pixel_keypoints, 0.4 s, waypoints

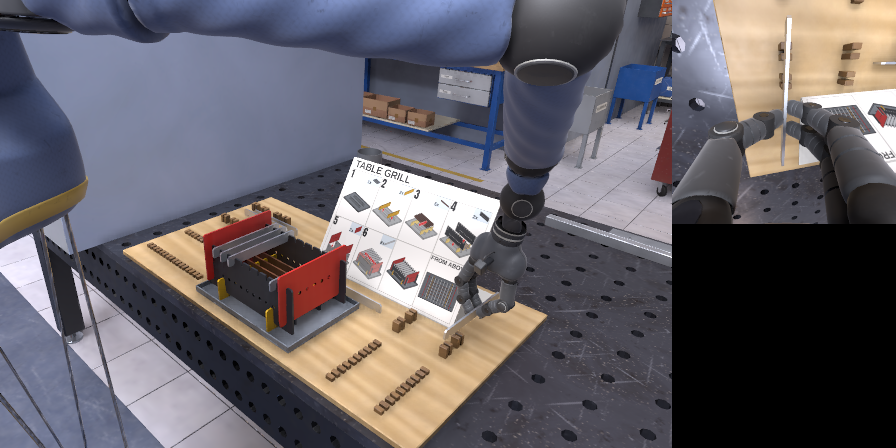R 296 171 1088, -14 82 56, -66 -50 56, 0, tips 0 -10 176, 15 11 178, -15 11 177. Base. Camera 725, 2 -90 -44

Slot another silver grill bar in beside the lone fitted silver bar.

R585517459576596456569589457t500511495i500490496m500493497 B500500500
